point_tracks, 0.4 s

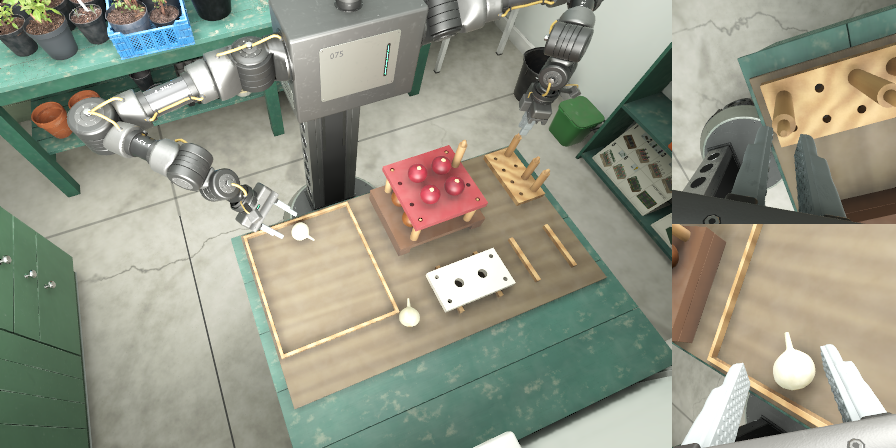R -134 -2 1063, 65 42 63, -51 86 -4, 58. L 557 -286 1194, 0 48 88, -15 87 -47, 19. Base. Camera 1068, 0 -48 -88
0: (248.4, 201.7, 0.987)
1: (291.7, 209.7, 1.065)
2: (276.5, 234.9, 1.062)
10: (541.1, 96.1, 1.088)
11: (523.3, 131.7, 1.185)
12: (522.4, 121.7, 1.203)
base: (0.000, 0.000, 0.000)

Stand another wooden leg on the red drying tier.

0: (248.4, 201.7, 0.987)
1: (291.7, 209.8, 1.065)
2: (276.5, 234.9, 1.062)
10: (536.7, 103.8, 1.113)
11: (519.7, 138.1, 1.209)
12: (518.8, 128.1, 1.228)
